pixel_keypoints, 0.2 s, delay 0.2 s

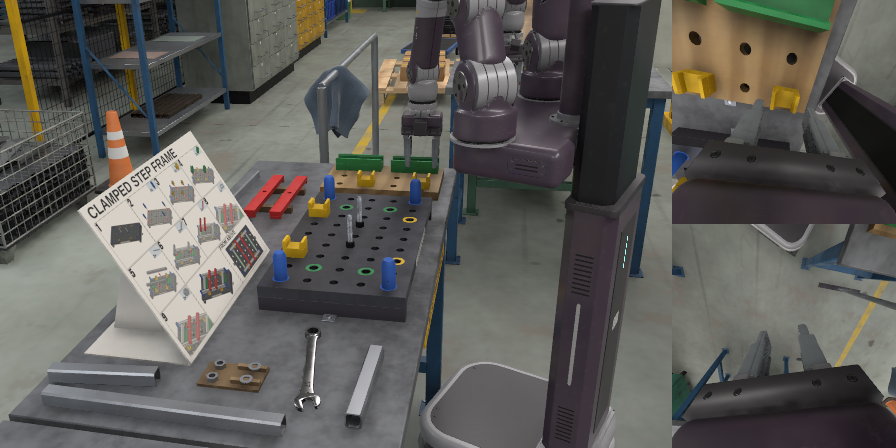R 471 -377 1959, 3 91 41, -99 8 -11, 40. L 211 -154 1751, 3 92 40, 98 6 -21, 55. Base. Camera 643, -3 -91 -40

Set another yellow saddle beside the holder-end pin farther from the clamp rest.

R671230500 L585337501599408501569406501
